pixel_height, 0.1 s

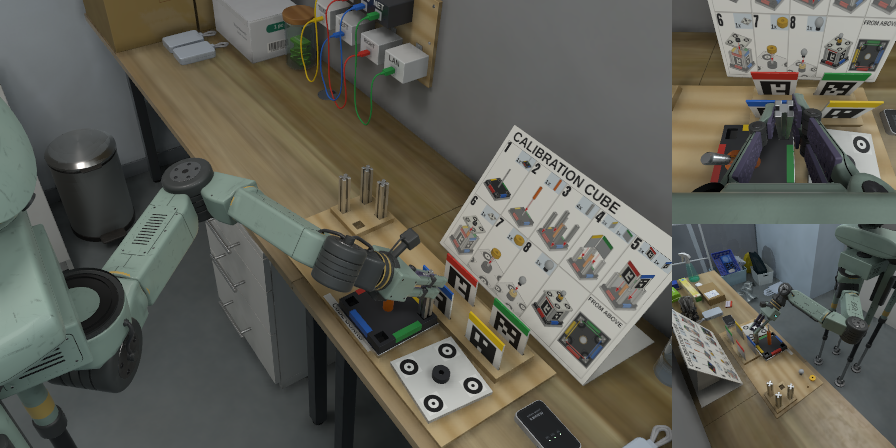R 175 852 765, 67 62 41, 54 -1 -84, 19. Base. Camera 985, 1 68 73, 100 -1 0

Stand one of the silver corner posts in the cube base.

R427282128500500500490
